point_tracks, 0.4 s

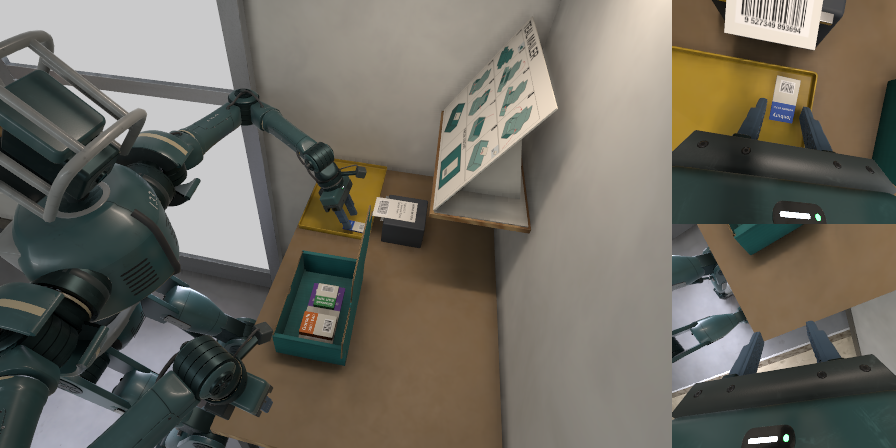R -150 297 692, 9 55 83, 92 29 -28, 60. L 39 -17 1131, 39 73 56, -31 68 -66, 47. Base. Camera 1637, 0 -70 -72
0: (225.7, 380.4, 0.592)
1: (228.1, 386.3, 0.703)
2: (267.9, 405.4, 0.680)
10: (332.0, 183.8, 1.064)
11: (345.5, 225.3, 1.109)
12: (352.2, 209.3, 1.153)
base: (0.000, 0.000, 0.000)

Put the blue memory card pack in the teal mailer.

0: (225.4, 380.4, 0.592)
1: (227.9, 386.4, 0.703)
2: (267.7, 405.4, 0.681)
10: (336.9, 189.2, 1.072)
11: (350.6, 230.0, 1.118)
12: (356.9, 213.9, 1.162)
